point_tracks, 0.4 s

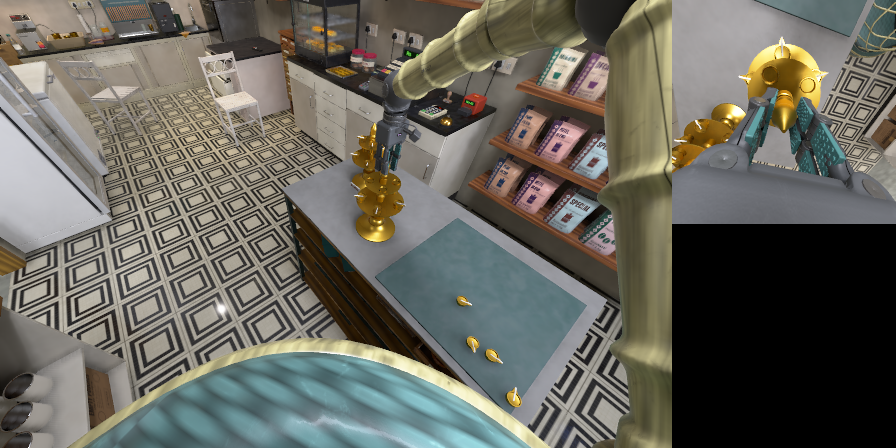R 162 -191 816, 0 67 74, -80 44 -40, 28. Base. Camera 1643, 0 -67 -74
0: (391.3, 128.7, 0.727)
1: (390.4, 161.3, 0.826)
2: (379.7, 166.5, 0.807)
base: (0.000, 0.000, 0.000)

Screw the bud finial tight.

0: (391.5, 127.8, 0.725)
1: (391.8, 160.0, 0.826)
2: (378.6, 166.4, 0.803)
